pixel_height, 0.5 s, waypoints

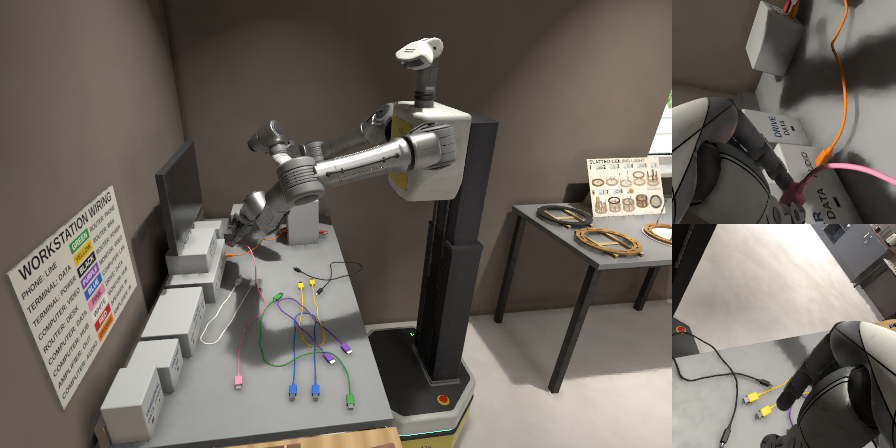R -158 494 1324, -6 100 -6, 68 0 -73, 12, tips 15 31 134, 16 71 135, 7 46 80, -11 43 71. L -365 648 1235, -54 84 -11, 20 -1 -98, 5, tips 16 -36 134, 17 -66 136, 7 -49 68, -11 -47 60. Base. Camera 776, 1 42 91, 100 -1 0

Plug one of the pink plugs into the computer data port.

R291193282500500501501t500499500i500500500m500500499r500500500 L234244106501507500495t505481493i503520493m500500500r500500500 B500500500
